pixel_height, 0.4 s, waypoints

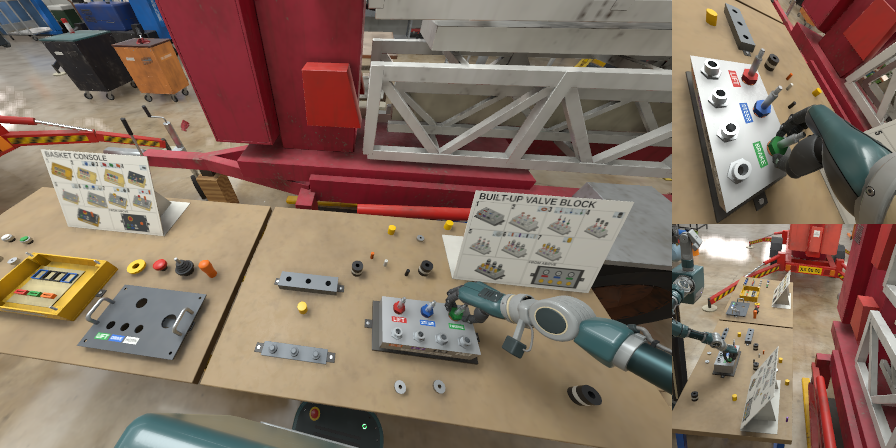R 324 608 214, -3 100 0, -58 -2 81, 21, tips 14 29 124, 24 67 126, 5 63 124, -10 42 57, -21 41 52. Base. Camera 699, 0 76 66, 100 0 0

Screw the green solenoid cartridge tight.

R456312091500452500505t499497500i500502500m500503500r500500501l501499501 B500501500
